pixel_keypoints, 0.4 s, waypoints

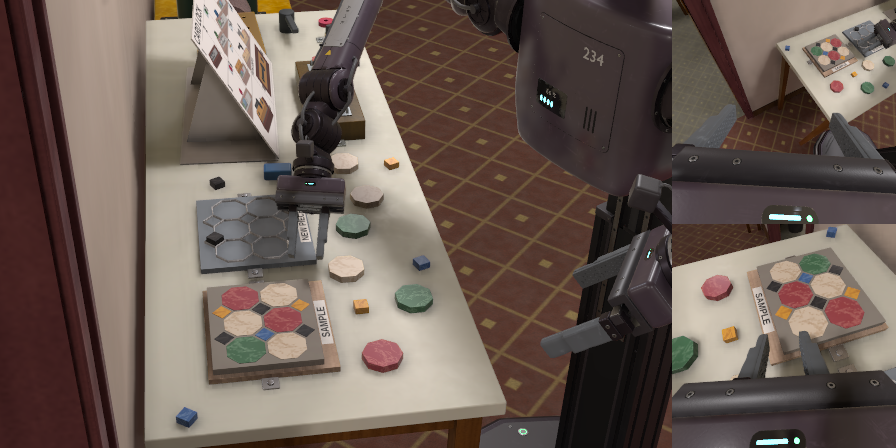R -49 43 1686, -8 95 -30, -100 -6 7, 35. L 240 86 1054, -66 37 65, 43 -52 73, 110. Base. Camera 1920, 0 -82 -57

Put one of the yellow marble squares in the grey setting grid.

R510474477537578481504584474 L836565500 B500500500
